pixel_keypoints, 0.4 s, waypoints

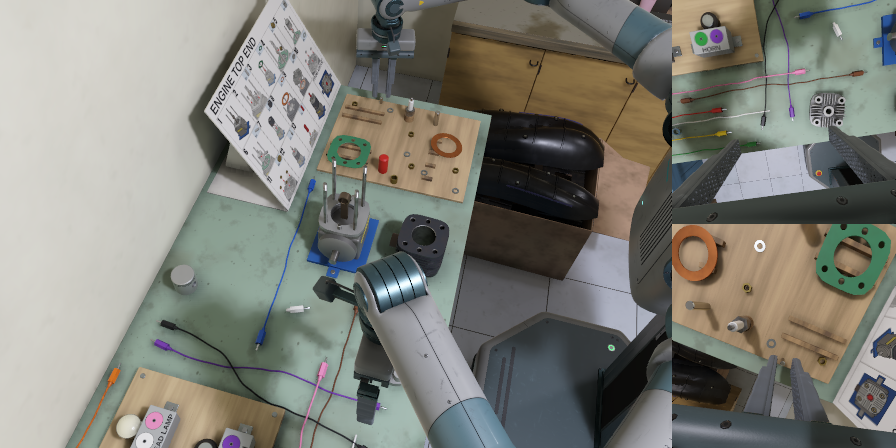R 111 -324 1515, 0 58 81, -100 -2 2, 20. L 62 223 935, 0 58 82, 29 -78 55, 128. Base. Camera 1924, 0 -58 -82

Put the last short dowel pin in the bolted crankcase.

R547244509553303508536302508 L545670500 B500500500
